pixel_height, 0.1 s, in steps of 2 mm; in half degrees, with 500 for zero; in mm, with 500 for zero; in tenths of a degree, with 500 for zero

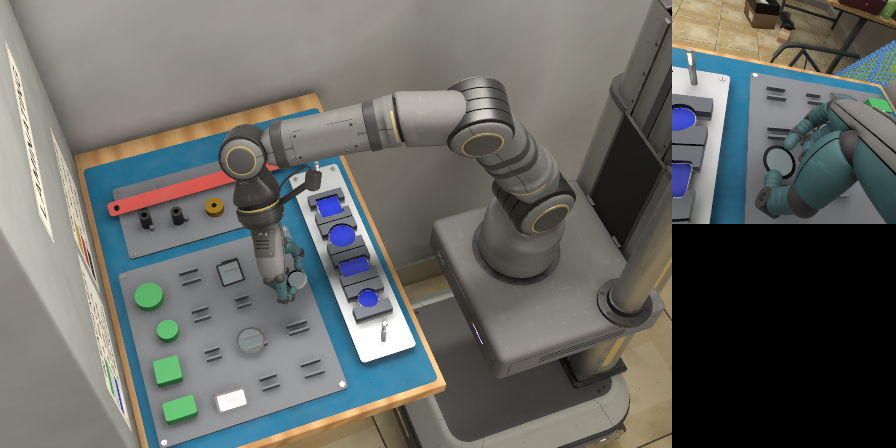R -58 1112 638, 40 92 7, -19 15 -97, 15, tips 14 20 91, 14 58 92, 6 38 54. Base. Camera 1980, 0 83 55, 100 0 0

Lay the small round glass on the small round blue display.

R310282434503523510485t500502499i500496499m500500500 B500500500
